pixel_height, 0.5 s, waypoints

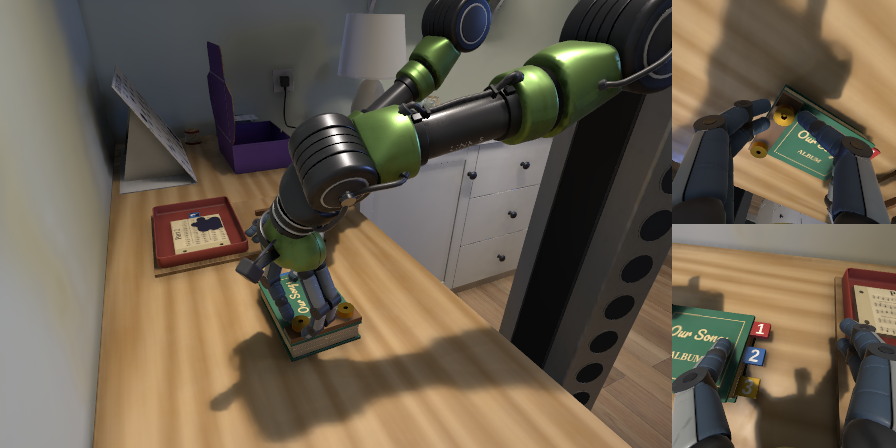R -101 371 585, -68 56 -47, -61 -9 78, 119, tips 0 -69 145, 12 68 147, -12 68 147. L -42 361 407, 7 100 -5, -78 8 62, 29, tips 0 24 146, 12 -23 146, -12 -23 146. Base. Camera 423, 1 47 88, 100 -2 0

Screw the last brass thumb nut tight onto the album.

R275254043506500502485t500504502i500500500m500500500 L297318060500417501501t500500500i500500499m500500500 B500500500
